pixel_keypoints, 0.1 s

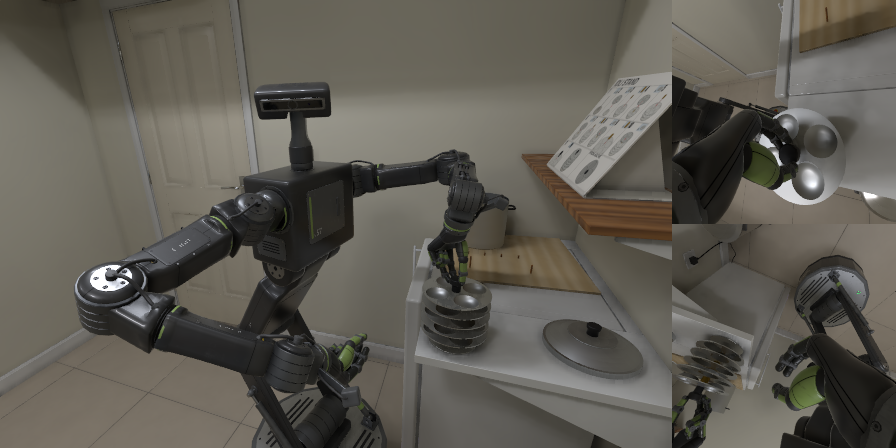R 54 252 705, 60 -34 72, -2 90 44, 17, tips 15 31 124, 23 63 125, 6 63 125, -10 40 66, -21 39 60. L 297 133 834, 14 99 1, 23 -2 -97, 26, tips 17 -26 124, 24 -68 126, 6 -67 125, -10 -43 56, -22 -42 51. Base. Camera 1450, -4 -94 -34

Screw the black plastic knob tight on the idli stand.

R489736499525667497524689501m500501499r500500499l500500500 L612508499625581495612577504t500502500i500498500m500498500r500500500l500500500 B500500500
